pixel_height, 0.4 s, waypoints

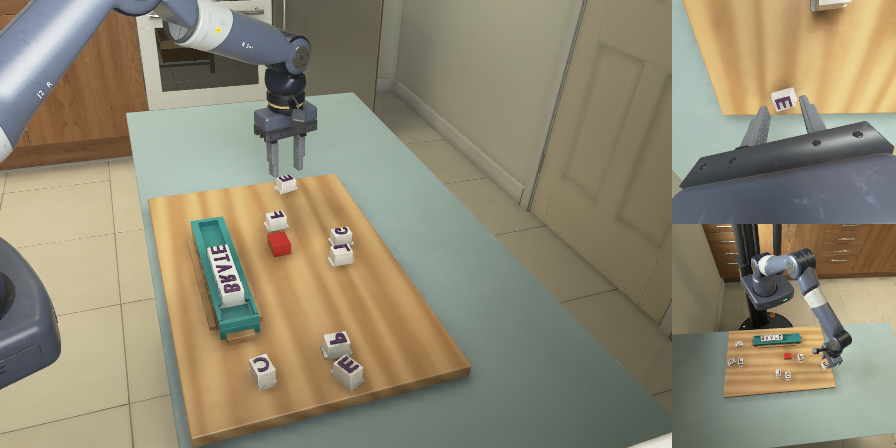R -72 549 1012, 0 100 0, -81 0 -58, 44. Base. Camera 623, 3 56 83, 100 -5 0

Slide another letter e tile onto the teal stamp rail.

R285177048501500500478 B500500500
